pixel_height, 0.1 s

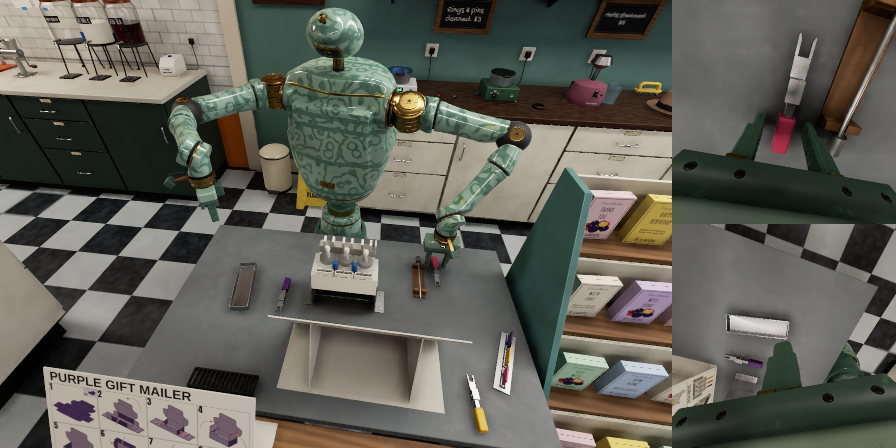R -358 613 737, 1 100 0, -39 0 92, 0. L 355 841 761, -1 100 0, -99 -1 14, 46. Base. Camera 858, 0 66 76, 100 -1 0

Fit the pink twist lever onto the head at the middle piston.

R214216245 L435262019 B500500500
